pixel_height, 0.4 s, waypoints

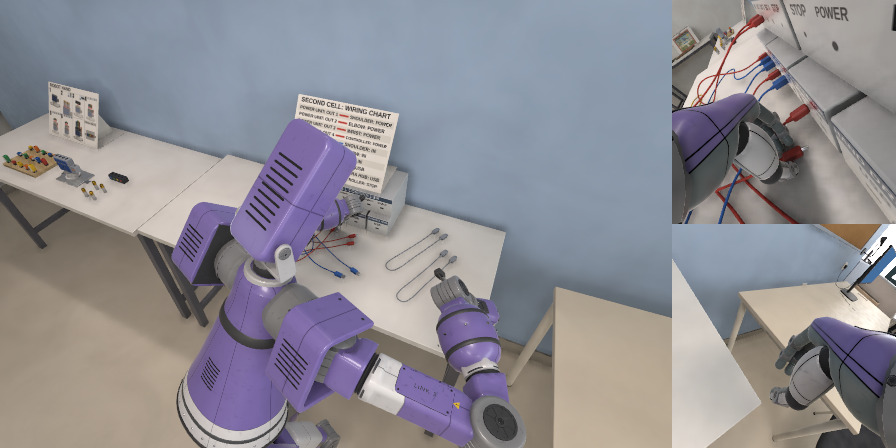R 344 921 561, 1 100 9, 100 -2 8, 25, tips 15 27 124, 24 67 125, 7 66 125, -10 41 66. L -49 1096 1118, 3 99 10, 88 3 -48, 23, tips 15 -28 125, 24 -66 126, 6 -66 126, -10 -40 66. Base. Camera 1113, -2 69 72, 100 3 0

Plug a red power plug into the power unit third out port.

R473322192500500500501t500500500i500499500m500500500r500500500 L332227015501501499499t500500500i500500500m500500499r500500500 B500500500
